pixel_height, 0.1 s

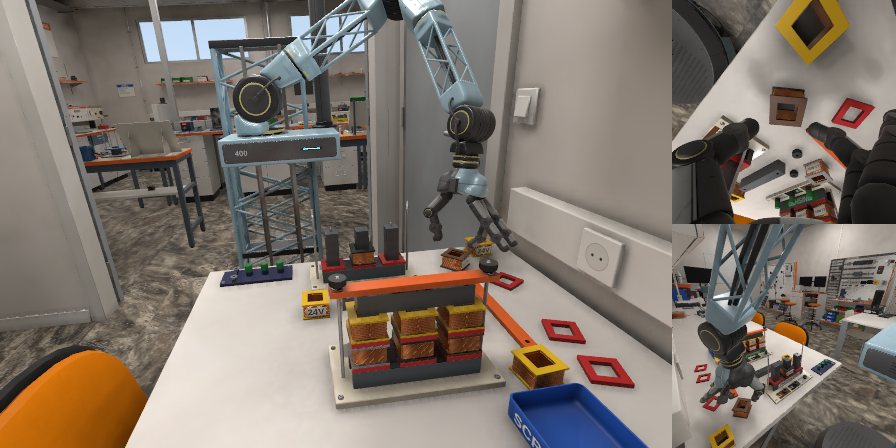R 281 352 824, -12 98 -14, 77 1 -64, 65, tips 0 -45 172, 30 125 157, 0 43 173, -30 123 158. Camera 430, -2 34 94, 100 6 0

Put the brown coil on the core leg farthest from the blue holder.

R456240071499505499499t500500500i500500500m500500500r500502498
